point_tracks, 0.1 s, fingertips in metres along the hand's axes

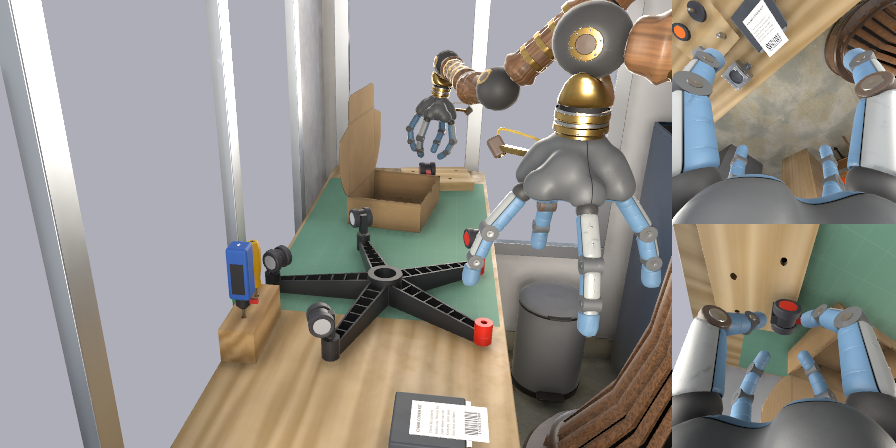R 301 -242 2051, -15 91 39, -56 24 -79, 73, tips 0 -46 179, 46 0 179, 0 46 179, -46 0 179. L 280 63 781, 2 92 39, 5 -39 92, 195, tips 0 110 179, 110 0 179, 0 -110 179, -110 0 179. Base. Camera 1491, -2 -92 -39
0: (434.8, 113.4, 2.005)
1: (433.0, 147.1, 2.088)
2: (420.5, 151.3, 2.014)
3 thumb: (0.000, -0.046, 0.179)
4 index: (0.046, 0.000, 0.179)
5 middle: (0.000, 0.046, 0.179)
6 ring: (-0.046, 0.000, 0.179)
10: (571.8, 182.1, 0.735)
11: (538.4, 238.0, 0.881)
12: (586.8, 318.7, 0.682)
13 thumb: (0.000, 0.110, 0.179)
14 index: (0.110, 0.000, 0.179)
15 middle: (0.000, -0.110, 0.179)
16 ring: (-0.110, 0.000, 0.179)
base: (0.000, 0.000, 0.000)

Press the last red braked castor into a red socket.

0: (434.8, 114.7, 2.006)
1: (432.9, 148.4, 2.089)
2: (420.5, 152.6, 2.016)
4 index: (0.046, 0.000, 0.178)
10: (571.8, 182.0, 0.735)
11: (538.4, 237.9, 0.881)
12: (586.8, 318.5, 0.682)
